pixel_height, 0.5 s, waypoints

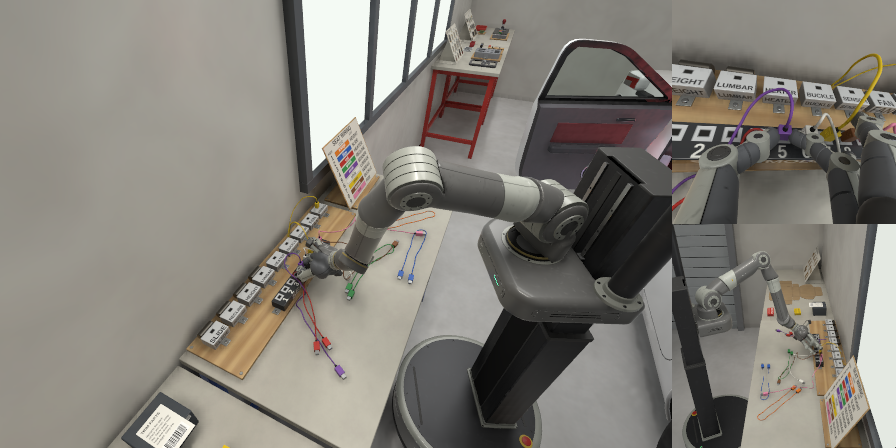R -120 883 809, -63 62 47, 49 -15 86, 11, tips 0 -18 175, 30 95 176, 0 16 177, -30 95 176. Base. Camera 951, 0 65 76, 100 1 0

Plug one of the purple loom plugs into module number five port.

R303264064500500499489t500523490i500500500m500466482r500500500 B500500500
